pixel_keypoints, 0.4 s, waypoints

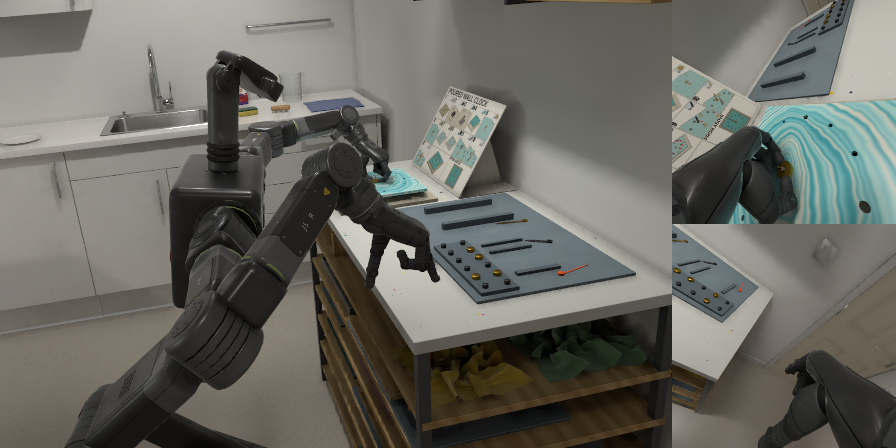R 110 87 1040, 7 93 36, 99 -10 6, 65, tips 15 -9 124, 15 99 126, 7 44 74, -10 40 66, -21 39 60. L 126 -130 2021, 7 93 35, -87 -11 48, 10, tips 17 -30 107, 18 -63 108, 7 -45 63, -10 -42 56, -22 -42 50. Base. Camera 645, -7 -93 -36

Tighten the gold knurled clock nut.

R564475499542582500590574500t500500500i500504499m500500499r500500499l500500500 L537382500533438498545437503t500504501i500496499m500500500r500501501l501502501 B500499500
